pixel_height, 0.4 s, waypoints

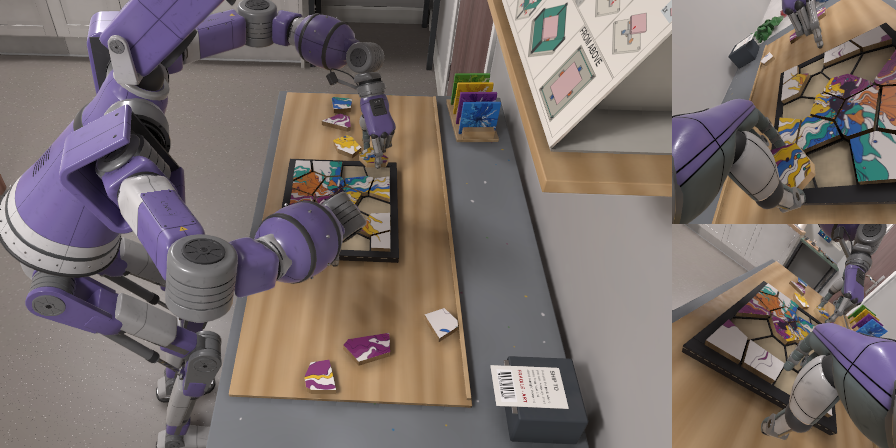R 4 920 900, 0 100 8, 8 -8 99, 43, tips 15 7 125, 15 87 126, 6 43 74, -10 40 66. L 90 915 1190, 0 100 0, -33 0 94, 36, tips 15 -11 124, 15 -81 125, 6 -45 63, -10 -42 56. Base. Camera 986, 0 69 72, 100 0 0

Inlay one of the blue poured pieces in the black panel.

R352287067495468499499t500501499i500500500m500500500r500500500 L363179071499577500485t501488499i501512499m500500500r500500500 B500499500
